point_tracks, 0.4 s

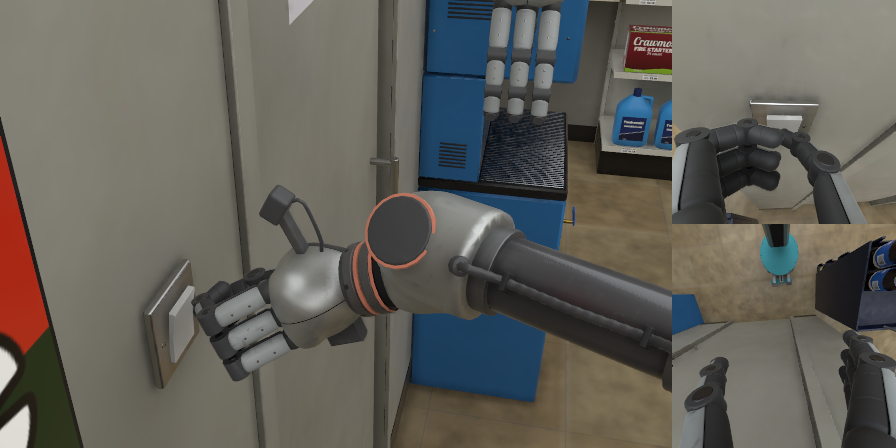R 194 -153 842, 2 86 52, -24 50 -83, 126, tips 0 -75 145, 23 74 147, 0 74 147, -23 74 147. L -110 77 702, -86 21 46, 31 -49 81, 0, tips 0 0 145, 23 -11 108, 0 -11 108, -23 -11 108. Camera 1961, -2 -86 -52
0: (531.1, -37.7, 0.780)
1: (521.7, 55.8, 0.902)
2: (514.7, 104.9, 0.781)
3: (0.000, -0.075, 0.145)
4: (0.023, 0.074, 0.147)
5: (0.000, 0.074, 0.147)
6: (-0.023, 0.074, 0.147)
10: (327.4, 285.6, 0.646)
11: (215.6, 303.2, 0.710)
12: (205.7, 316.5, 0.693)
13: (0.000, 0.000, 0.145)
14: (0.023, -0.011, 0.108)
15: (0.000, -0.011, 0.108)
16: (-0.023, -0.011, 0.108)

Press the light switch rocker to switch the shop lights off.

0: (533.0, -38.2, 0.779)
1: (523.3, 55.4, 0.902)
2: (516.6, 104.4, 0.781)
10: (309.2, 283.2, 0.649)
11: (199.0, 300.3, 0.712)
12: (188.8, 313.4, 0.696)
13: (0.000, 0.001, 0.145)
15: (0.000, -0.012, 0.109)
